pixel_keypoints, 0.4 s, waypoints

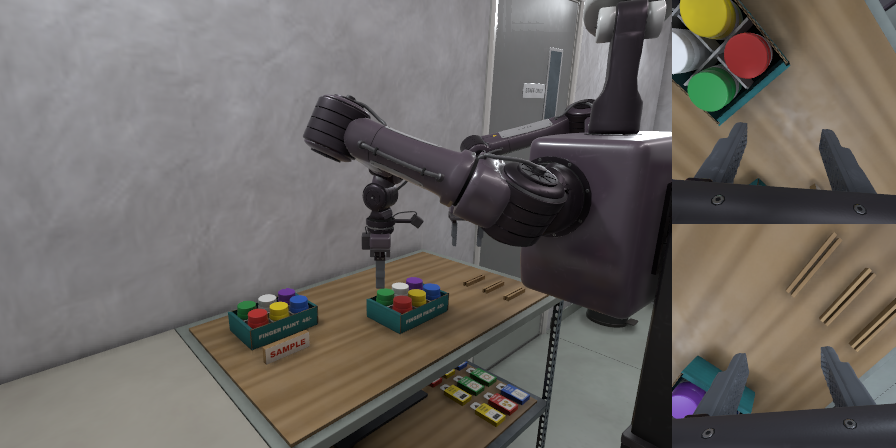R 401 55 1245, 2 97 25, 99 1 -12, 62. L 110 133 1006, 3 97 26, -12 26 -96, 62. Base. Camera 553, -2 -97 -26

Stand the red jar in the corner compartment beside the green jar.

R631468500 L536506487536586487536567488 B500500500
